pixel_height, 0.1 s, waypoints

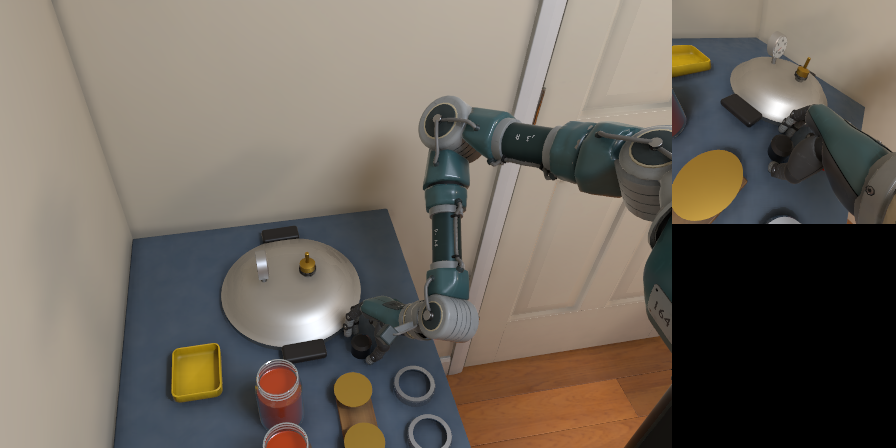R 50 923 624, -33 94 -8, -50 -10 86, 50, tips 15 14 124, 24 79 126, 6 79 125, -10 41 62, -21 40 55. Base. Camera 944, 0 70 71, 100 0 0

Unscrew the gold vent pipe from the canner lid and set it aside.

R361342021500501500499t500500500i500500500m500500500r499501502l500500501 B500500500
